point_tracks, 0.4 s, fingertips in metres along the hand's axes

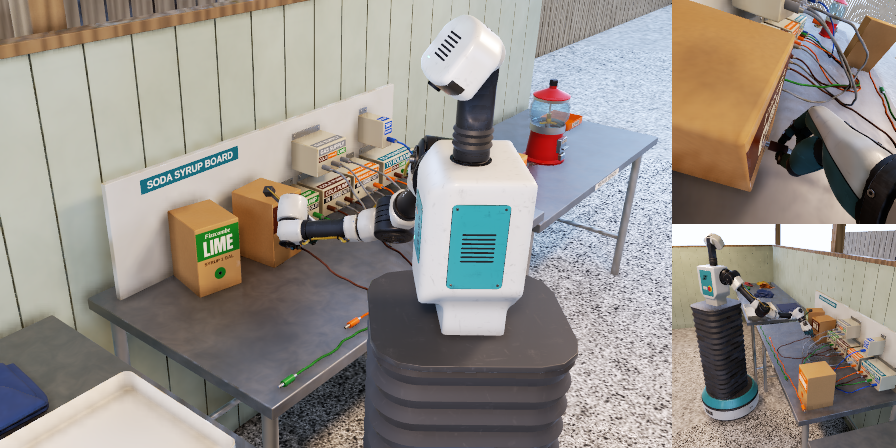R -115 57 2126, -31 71 63, 65 -33 69, 2, tips 13 36 123, 17 60 125, 6 45 63, -10 43 55, -22 42 51. Base. Camera 1053, 1 -90 -44
0: (306.4, 212.6, 2.050)
1: (292.0, 244.3, 2.119)
2: (297.2, 241.7, 2.134)
3 thumb: (0.013, 0.036, 0.123)
4 index: (0.017, 0.060, 0.125)
5 middle: (0.006, 0.045, 0.063)
6 ring: (-0.010, 0.043, 0.055)
7 little: (-0.022, 0.042, 0.051)
base: (0.000, 0.000, 0.000)

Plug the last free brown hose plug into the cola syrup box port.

0: (307.3, 213.2, 2.051)
1: (292.6, 244.7, 2.120)
2: (297.4, 242.2, 2.134)
3 thumb: (0.022, 0.057, 0.115)
4 index: (0.020, 0.036, 0.115)
6 ring: (-0.011, 0.043, 0.055)
7 little: (-0.021, 0.041, 0.052)
